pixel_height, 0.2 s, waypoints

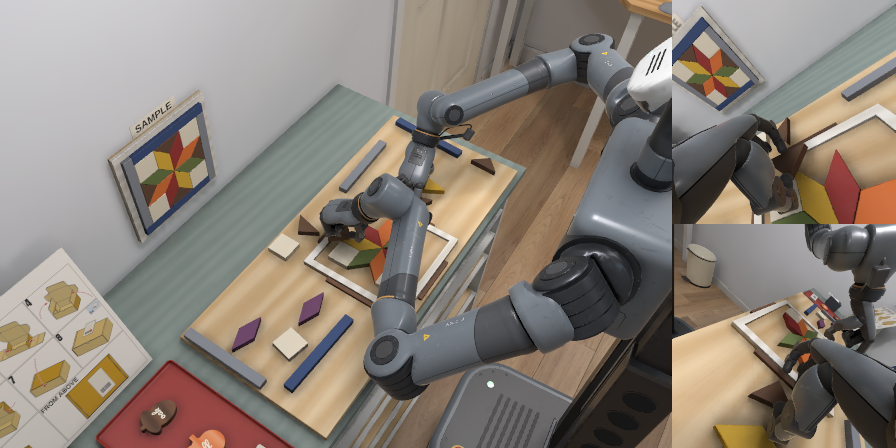R 198 1136 1013, -1 100 -1, -45 -1 -89, 25, tips 18 18 108, 27 75 109, 6 43 74, -13 40 67. L 22 1115 886, 0 100 0, 90 0 -43, 17, tips 17 -23 108, 26 -68 110, 6 -45 64, -13 -42 57. Camera 1181, 1 77 63, 100 -1 0

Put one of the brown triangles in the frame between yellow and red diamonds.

R415197045500500500501t500500500i500500500m500500499r500500500 L350229060500501500485t501494498i499509496m500500500r500500501
